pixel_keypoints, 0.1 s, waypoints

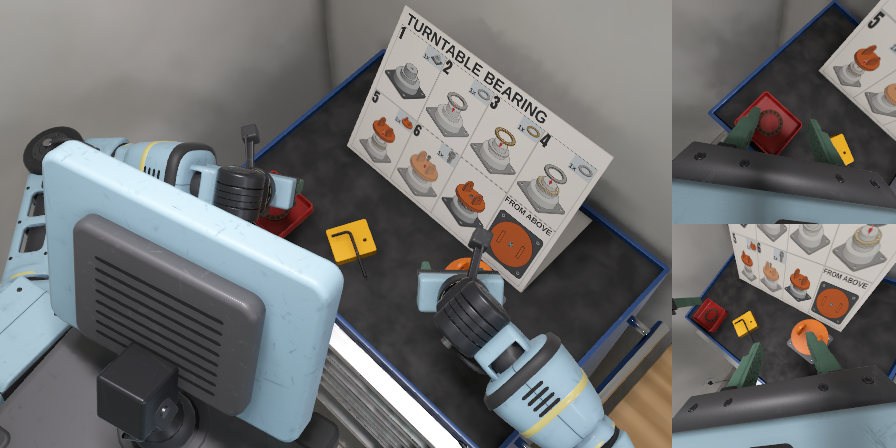R 167 68 1222, 0 -23 97, 100 2 0, 60. L -99 -72 1408, 20 -14 97, 96 20 -17, 65. Base. Camera 1332, -6 -45 -89

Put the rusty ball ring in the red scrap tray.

R624606500 L420445499464442499417428499
